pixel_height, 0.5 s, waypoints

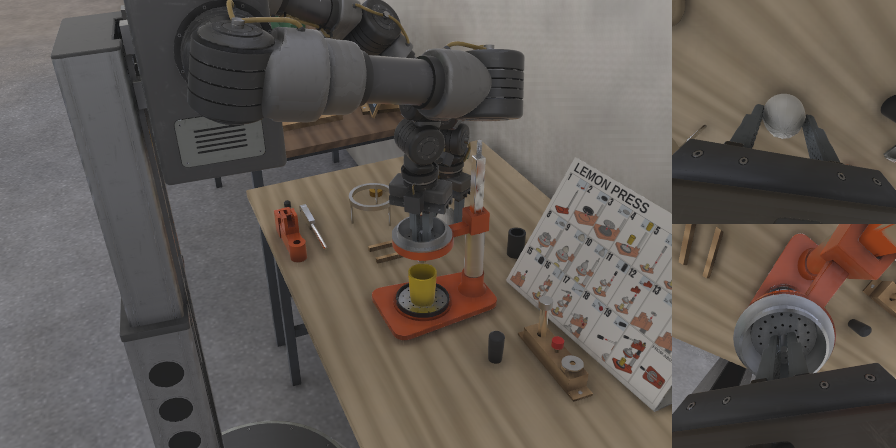R 117 787 1154, 2 100 0, 89 -2 -45, 11. L 207 925 1432, 0 100 -1, 68 0 -74, 53. Base. Camera 973, -4 54 84, 100 6 0

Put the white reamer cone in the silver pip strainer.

R421235185500500500513 L446214050500500500490 B500500500
